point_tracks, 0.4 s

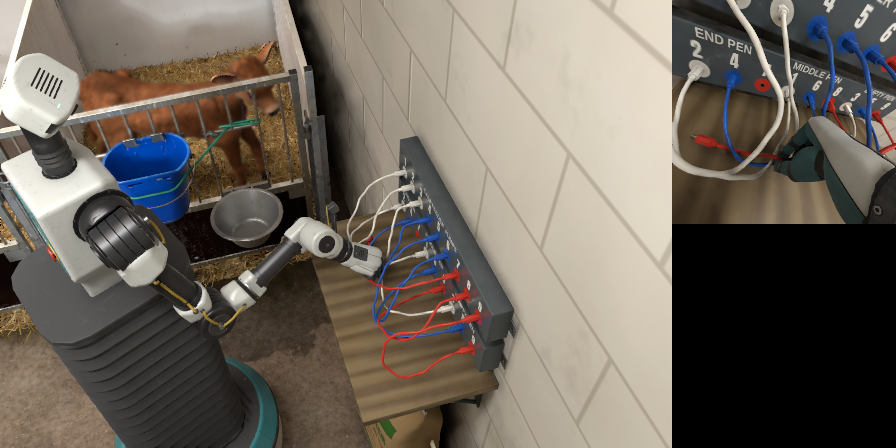R 89 116 1645, 12 46 88, 99 3 -15, 0, tips 14 39 126, 17 52 126, 6 44 74, -10 41 66, -22 39 59. Base. Camera 1350, -5 -67 -74
0: (365.2, 247.6, 1.539)
1: (364.7, 266.6, 1.646)
2: (372.3, 267.0, 1.643)
3: (0.014, 0.039, 0.126)
4: (0.017, 0.052, 0.126)
5: (0.006, 0.044, 0.074)
6: (-0.010, 0.041, 0.066)
7: (-0.022, 0.039, 0.059)
base: (0.000, 0.000, 0.000)

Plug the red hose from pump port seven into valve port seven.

0: (365.2, 246.7, 1.534)
1: (364.8, 265.8, 1.641)
2: (372.3, 266.1, 1.638)
3: (0.016, 0.055, 0.120)
4: (0.019, 0.038, 0.120)
5: (0.006, 0.044, 0.069)
6: (-0.010, 0.041, 0.060)
7: (-0.020, 0.039, 0.055)
